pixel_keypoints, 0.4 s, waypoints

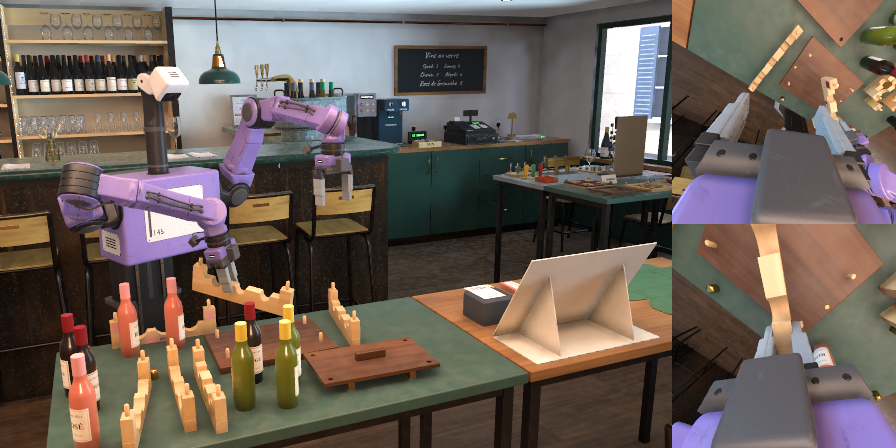R -291 169 1702, 19 94 30, -30 34 -89, 24. L -6 -70 1702, 2 98 22, -70 17 -69, 94. Base. Camera 1507, -2 -98 -22

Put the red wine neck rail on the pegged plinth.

R394561521410615517411618529 L496396500 B500500500
